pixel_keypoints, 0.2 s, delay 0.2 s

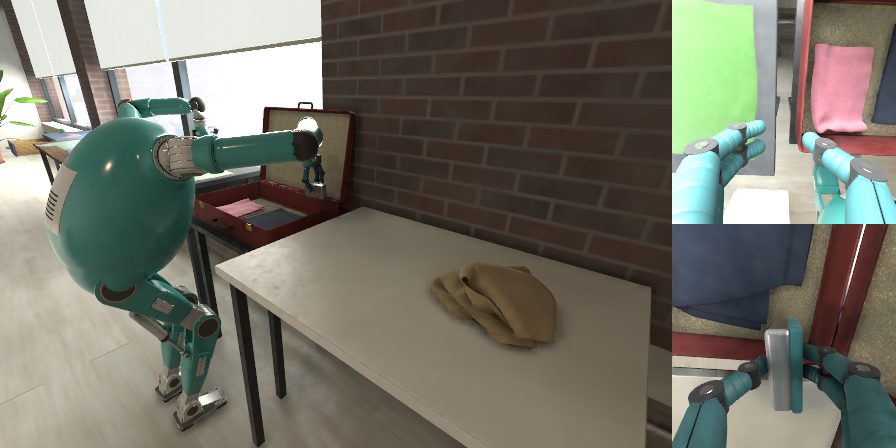R -90 -152 1312, 7 89 46, 52 -42 74, 29, tips 0 -22 146, 12 24 147, -12 24 147. L -615 -312 1540, 0 92 38, 73 26 -63, 39, tips 0 28 146, 12 -27 147, -12 -27 147. Base. Camera 552, 0 -92 -38

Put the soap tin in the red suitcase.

R458397527461441537466435526t500508498i500494499m500494499 L366361500t500500500i500500500m500499500 B500500500
